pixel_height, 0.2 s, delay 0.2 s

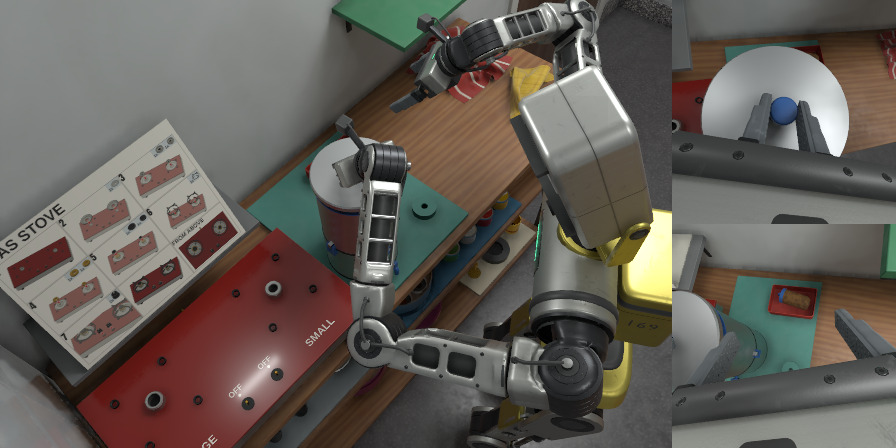R 65 898 906, -61 75 27, 40 0 91, 110. L -51 933 739, -29 74 60, 90 0 43, 29. Base. Camera 1276, -8 84 54, 100 9 0

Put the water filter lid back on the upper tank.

R406086378 L353170321500500500490 B500500500
